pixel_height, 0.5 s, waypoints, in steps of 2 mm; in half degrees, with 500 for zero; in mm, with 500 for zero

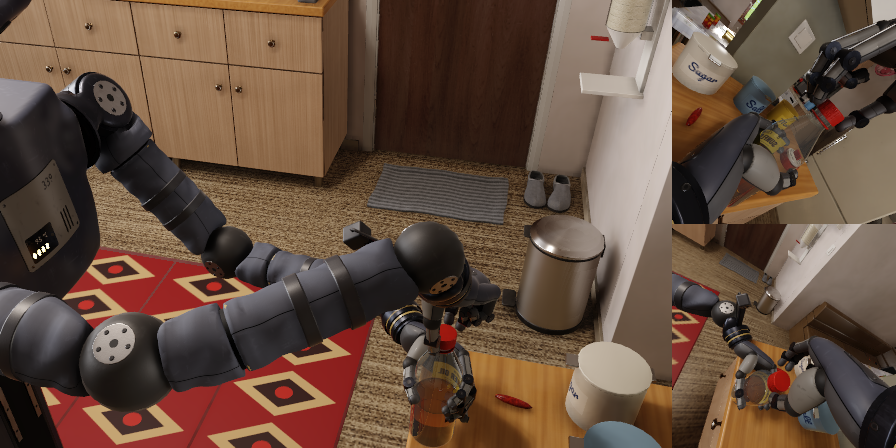R 142 611 622, 0 100 0, 58 0 81, 42, tips 15 18 125, 24 75 125, 6 75 125, -10 40 66, -21 38 59. L 135 711 594, -24 7 -97, -97 0 24, 33, tips 14 -19 123, 21 -69 124, 5 -64 125, -13 -69 121, -27 -88 109. Camera 1714, 0 58 82, 100 0 0

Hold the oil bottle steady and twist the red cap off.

R444332551500582500501t500500500i500499500m500500500r500500500l501500499 L435399501500500500486t502475496i500514498m500509496r501506498l500499500
